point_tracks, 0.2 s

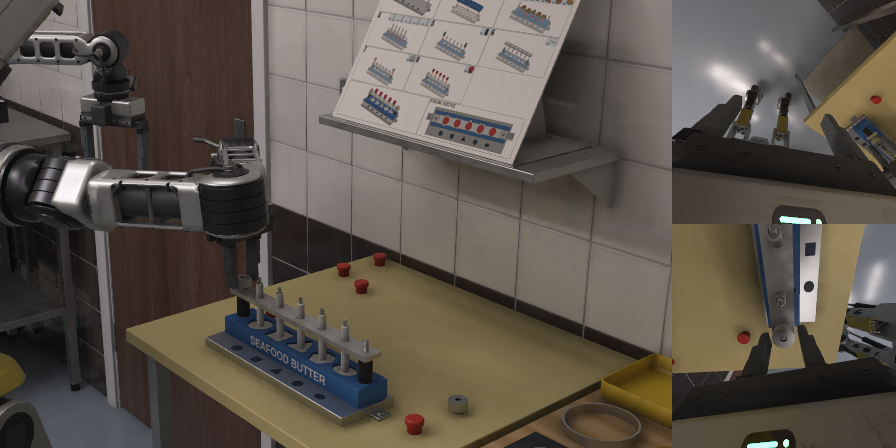R -157 88 1734, 0 95 32, -65 25 -72, 37. L -407 -116 1921, 0 95 32, 91 14 -40, 110. Base. Camera 757, 0 -95 -32
0: (239.1, 207.3, 1.695)
1: (253.4, 270.7, 1.755)
2: (228.8, 280.4, 1.714)
10: (111.2, 96.7, 1.882)
11: (144.6, 164.6, 1.895)
12: (87.1, 156.5, 1.947)
base: (0.000, 0.000, 0.000)

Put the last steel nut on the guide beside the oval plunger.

0: (241.7, 196.1, 1.687)
1: (256.2, 260.2, 1.746)
2: (231.8, 269.8, 1.705)
10: (111.2, 96.5, 1.882)
11: (144.7, 164.4, 1.895)
12: (87.1, 156.3, 1.947)
